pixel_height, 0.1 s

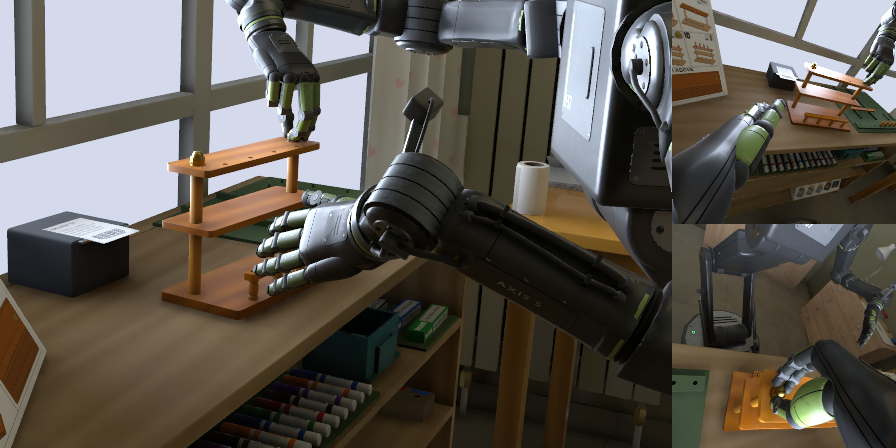R -44 271 1522, 1 100 0, 60 0 -80, 9, tips 15 36 124, 24 60 126, 6 60 126, -9 41 58, -21 40 52. L 50 311 1044, 35 57 74, 92 -7 -38, 29, tips 56 -104 74, 27 -143 96, 4 -153 102, -18 -147 95, -40 -123 85. Base. Camera 469, 2 26 97, 100 -6 0

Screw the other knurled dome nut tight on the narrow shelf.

R293129198501535501491t500510497i499494498m500493497r499501498l500500500 L354261151495510504499t500500501i500500501m500500500r500500501l500500499 B500500500
